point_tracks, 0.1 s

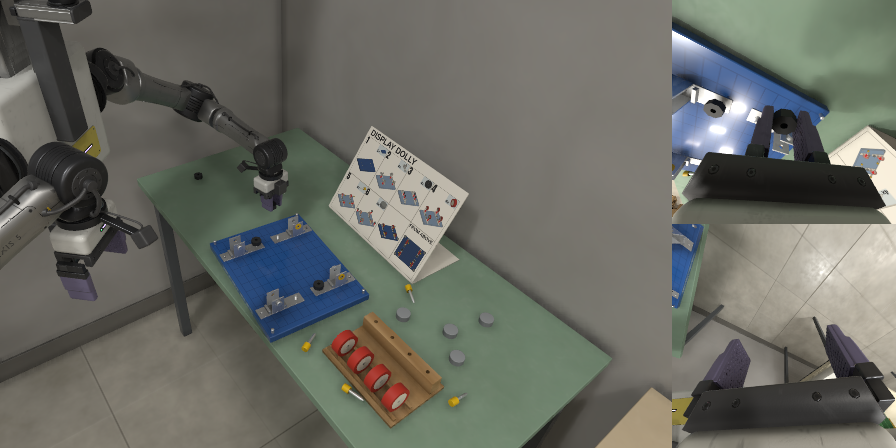R -367 68 798, -6 77 63, -12 62 -77, 94. L -194 -63 1554, -6 77 63, 62 -47 63, 27. Base. Camera 1052, 6 -77 -63
0: (78.1, 205.1, 0.722)
1: (114.5, 242.5, 0.842)
2: (79.8, 293.5, 0.754)
10: (269.8, 168.6, 1.478)
11: (276.2, 198.6, 1.569)
12: (265.3, 205.5, 1.540)
base: (0.000, 0.000, 0.000)

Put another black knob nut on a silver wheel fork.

0: (77.9, 205.2, 0.722)
1: (114.5, 242.6, 0.842)
2: (79.7, 293.6, 0.754)
10: (273.9, 180.8, 1.444)
11: (277.7, 213.1, 1.525)
12: (271.7, 215.5, 1.515)
